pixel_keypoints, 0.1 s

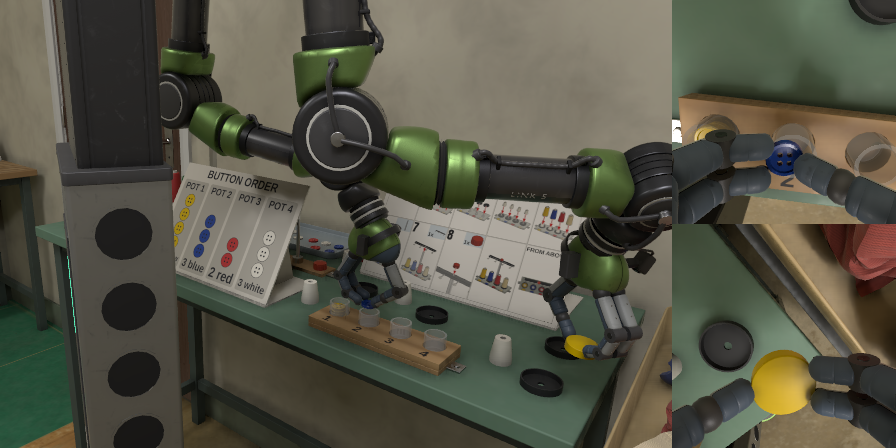R 320 161 708, -2 97 23, 31 23 -92, 33, tips 0 -27 129, 12 24 131, -12 24 130. L 54 137 923, -7 95 31, 80 24 -55, 12, tips 0 15 129, 12 -15 130, -12 -15 130. Base. Camera 429, 3 -96 -27

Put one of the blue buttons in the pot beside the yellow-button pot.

R755552500733674490753693510t500505498i500495498m500495498 L538523493537626496527620489t500495498i500503498m500503499 B500500500
